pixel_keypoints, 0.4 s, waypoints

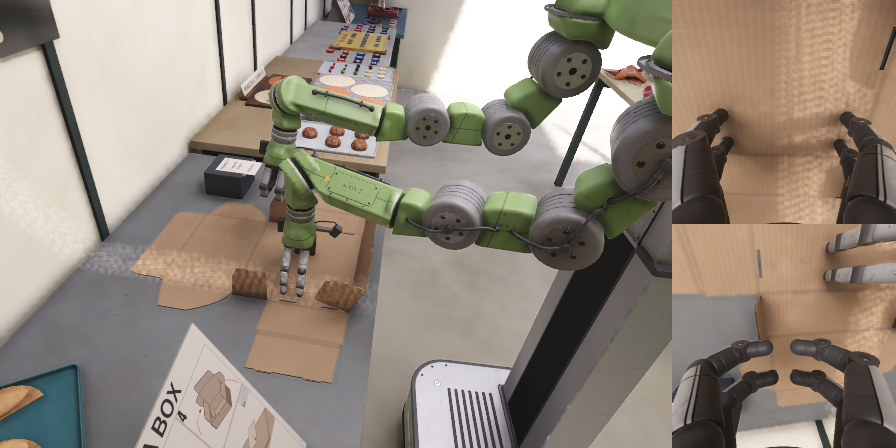R -153 -71 1101, -21 84 49, -15 47 -87, 16, tips 19 -18 131, 18 14 131, -18 14 130, -18 -14 131. L -86 103 1018, -8 81 58, -15 57 -81, 125, tips 18 70 146, 18 -71 147, -18 -70 147, -18 70 147. Base. Camera 697, 7 -81 -58

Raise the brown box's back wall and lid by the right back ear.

R439387511430446510428452522t500507500i500492500m500492500r500508500 L464510507457600513468545500t500495502i500504501m500499500r500499500 B500500500
